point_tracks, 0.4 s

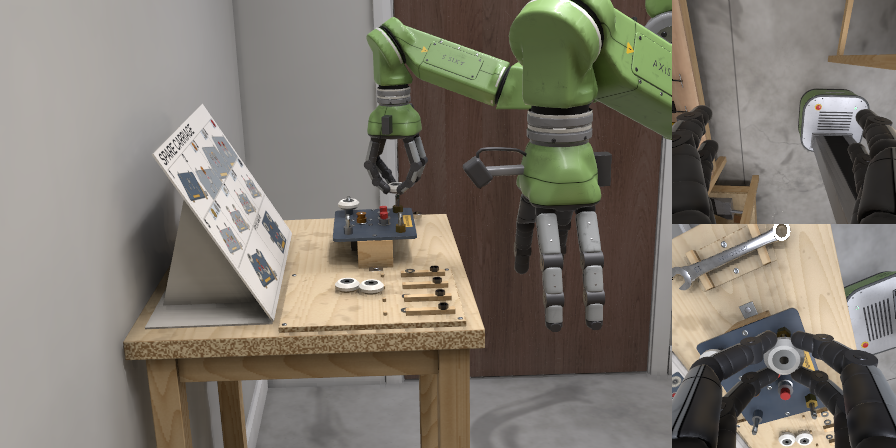R 111 -72 1571, 5 95 30, 93 6 -36, 12, tips 19 -13 146, 18 14 145, -18 14 145, -18 -13 146. L 219 62 858, 5 95 30, 1 -30 95, 126, tips 18 74 147, 18 -74 147, -18 -74 147, -18 74 147. Base. Camera 1336, -5 -95 -30
0: (393.4, 118.6, 1.536)
1: (387.1, 183.0, 1.577)
2: (403.6, 183.8, 1.566)
3: (0.019, -0.013, 0.146)
4: (0.018, 0.014, 0.145)
5: (-0.018, 0.014, 0.145)
6: (-0.018, -0.013, 0.146)
10: (557.2, 168.8, 0.822)
11: (538.0, 260.6, 0.928)
12: (572.9, 314.7, 0.788)
13: (0.018, 0.074, 0.147)
14: (0.018, -0.074, 0.147)
15: (-0.018, -0.074, 0.147)
16: (-0.018, 0.074, 0.147)
base: (0.000, 0.000, 0.000)

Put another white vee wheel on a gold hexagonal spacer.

0: (394.0, 117.9, 1.540)
1: (390.8, 182.3, 1.580)
2: (401.2, 182.8, 1.572)
3: (0.019, -0.006, 0.143)
4: (0.019, 0.004, 0.142)
5: (-0.017, 0.005, 0.142)
6: (-0.017, -0.003, 0.142)
10: (557.4, 168.9, 0.822)
11: (538.1, 260.8, 0.928)
12: (573.0, 314.9, 0.788)
